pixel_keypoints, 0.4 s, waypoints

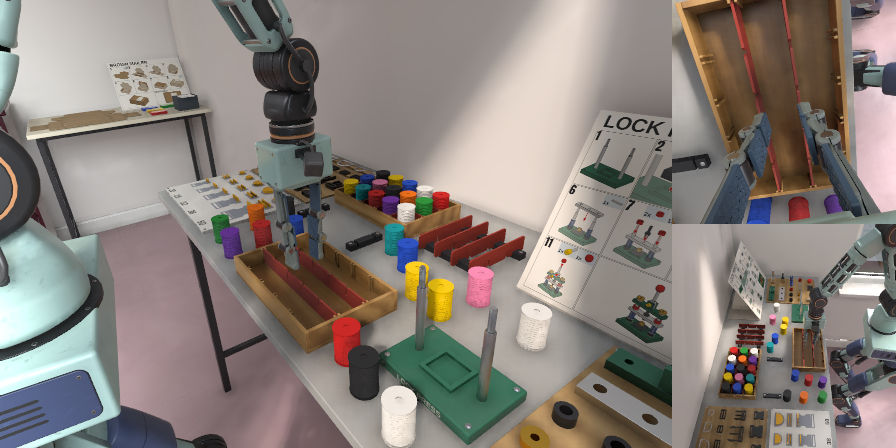R -52 42 669, 5 90 43, -78 30 -54, 34. Base. Camera 1184, -5 -90 -43

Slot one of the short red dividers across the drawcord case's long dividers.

R517402562526493566514513547 B500500500
